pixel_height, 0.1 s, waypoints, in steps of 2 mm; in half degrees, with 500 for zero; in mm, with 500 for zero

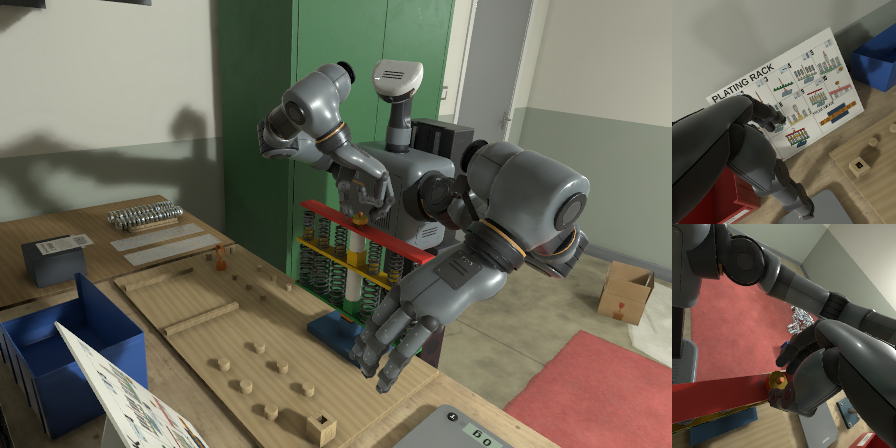R 65 282 771, 0 100 1, 100 0 3, 30, tips 16 24 123, 26 70 125, 6 70 124, -13 40 66. L 98 313 425, -16 97 21, 80 0 60, 96, tips 17 13 122, 29 -106 123, 6 -107 125, -18 -107 121. Camera 1486, 2 38 93, 100 -6 0

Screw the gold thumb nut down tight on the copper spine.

R360213598500501501492t500505500i500495500m500495500r500500500 L402339587499499500500
